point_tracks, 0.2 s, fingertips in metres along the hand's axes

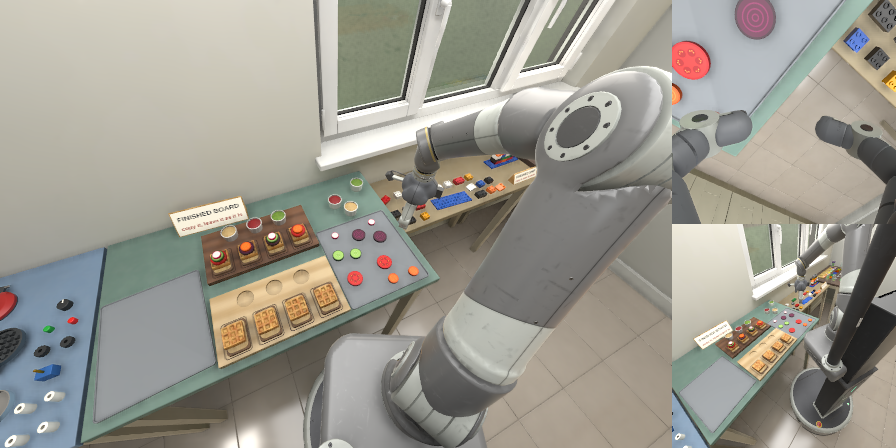R 243 -30 826, 2 59 81, 51 -70 50, 50, tips 0 -38 161, 30 123 158, 0 36 162, -30 123 159. Base. Camera 777, 0 -61 -79
0: (417.4, 188.5, 0.729)
1: (404.7, 221.4, 0.808)
2: (412.3, 207.0, 0.843)
3 thumb: (0.000, -0.038, 0.161)
4 index: (0.030, 0.123, 0.158)
5 middle: (0.000, 0.036, 0.162)
6 ring: (-0.030, 0.123, 0.159)
base: (0.000, 0.000, 0.000)

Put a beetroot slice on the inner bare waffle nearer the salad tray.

0: (399.9, 195.1, 0.756)
1: (388.2, 225.9, 0.837)
2: (398.3, 212.2, 0.870)
3 thumb: (0.000, -0.038, 0.160)
4 index: (0.030, 0.125, 0.157)
5 middle: (0.000, 0.036, 0.163)
6 ring: (-0.030, 0.125, 0.157)
